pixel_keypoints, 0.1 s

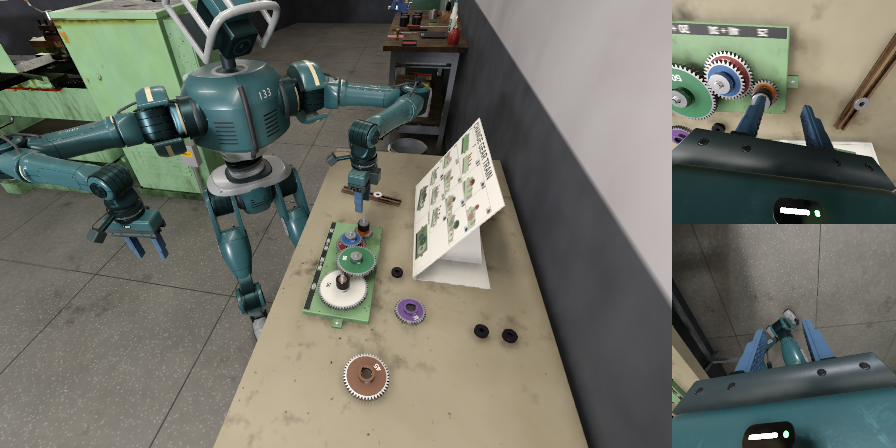R -451 70 814, 3 75 66, -100 -3 9, 50. L 76 -62 949, 3 76 65, 39 -61 69, 50. Base. Camera 687, -3 -75 -66

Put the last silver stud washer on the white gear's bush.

R295485500330542500303540500 L532398542535442538527461541 B500500500
